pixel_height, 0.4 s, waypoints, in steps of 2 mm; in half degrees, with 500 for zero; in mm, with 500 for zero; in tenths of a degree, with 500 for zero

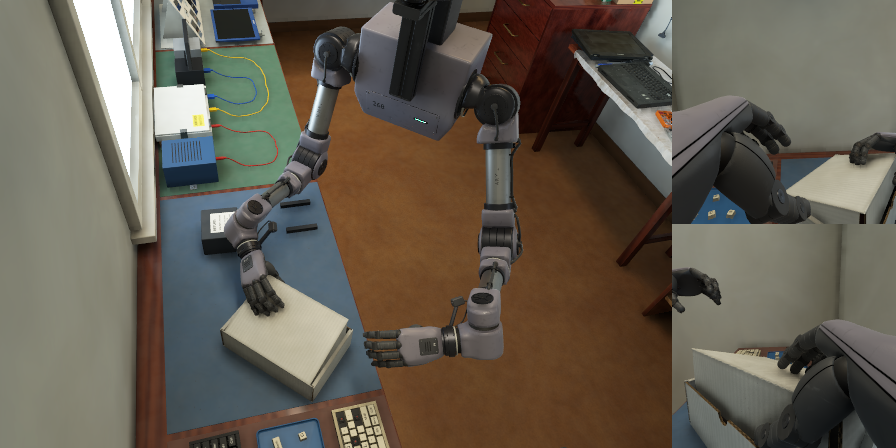R -62 1112 721, 64 63 -44, -15 -46 -87, 67, tips 17 6 125, 24 86 126, 5 91 125, -15 97 121, -39 97 106. L 170 994 553, -65 66 37, 75 48 46, 60, tips 15 -9 125, 24 -84 126, 5 -84 125, -14 -84 121, -36 -84 110. Base. Camera 1989, 5 75 66, 100 -7 0

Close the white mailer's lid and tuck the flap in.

R282292439505503506489t499507500i500498500m500493500r500498501l500497501 L379336498500500500499t500499500i500500500m500500500r500500500l500500500 B500500500
